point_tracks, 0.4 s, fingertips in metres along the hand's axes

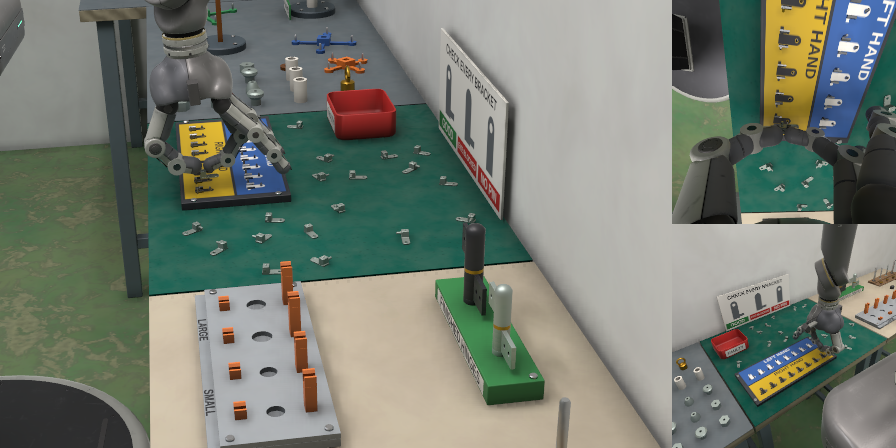R -189 -77 1601, 8 89 44, 98 -16 14, 1, tips 0 -14 158, 30 111 168, 0 11 160, -30 111 168. Camera 1446, -2 -90 -43
0: (191.1, 89.5, 1.548)
1: (195.2, 170.1, 1.600)
2: (209.8, 167.9, 1.603)
3 thumb: (0.000, -0.014, 0.158)
4 index: (0.030, 0.111, 0.168)
5 middle: (0.000, 0.011, 0.160)
6 ring: (-0.030, 0.111, 0.168)

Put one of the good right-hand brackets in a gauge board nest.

0: (185.5, 90.3, 1.550)
1: (189.5, 170.6, 1.602)
2: (203.5, 168.8, 1.604)
3 thumb: (0.000, -0.011, 0.156)
4 index: (0.030, 0.110, 0.168)
5 middle: (0.000, 0.007, 0.159)
6 ring: (-0.030, 0.110, 0.168)
